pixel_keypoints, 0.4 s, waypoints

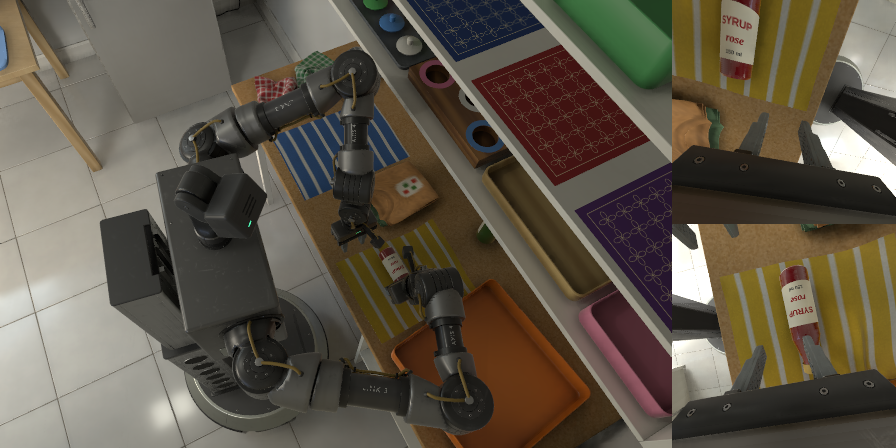R 165 164 1324, -19 11 97, 88 -41 22, 52. L 46 52 1355, 0 48 88, -88 41 -23, 42. Base. Camera 2175, 2 -44 -90

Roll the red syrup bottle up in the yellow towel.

R564607486543626486564609485 L519521509508554511526542510 B500500500
